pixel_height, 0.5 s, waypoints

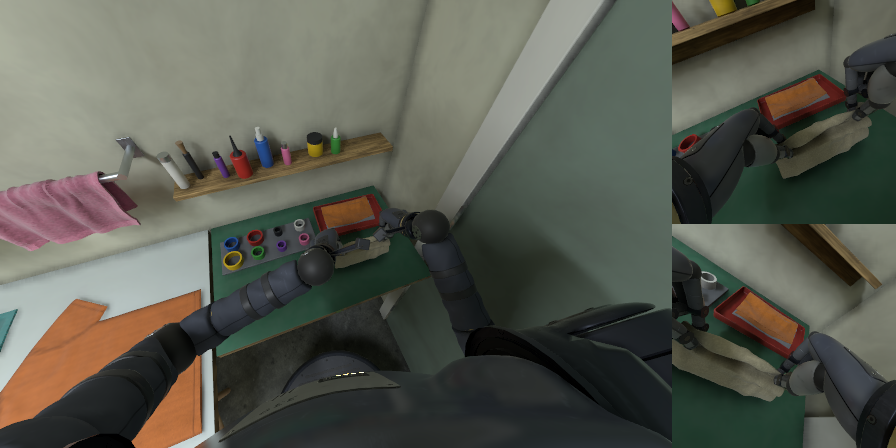R 143 571 378, -8 100 3, -25 -5 97, 0, tips 15 38 125, 17 51 126, 7 45 63, -10 43 56, -22 42 51. L 16 578 326, 36 92 14, 26 5 -97, 0, tips 15 -43 126, 16 -57 127, 6 -46 63, -11 -43 56, -22 -42 51. Base. Camera 652, 0 81 59, 100 0 0

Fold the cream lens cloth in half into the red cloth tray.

R378231066505498502501t503526489i505477489m500500501r500500500l501499500 L337245063505498502500t503472488i506527488m500500500r500500500l500500500 B500500500
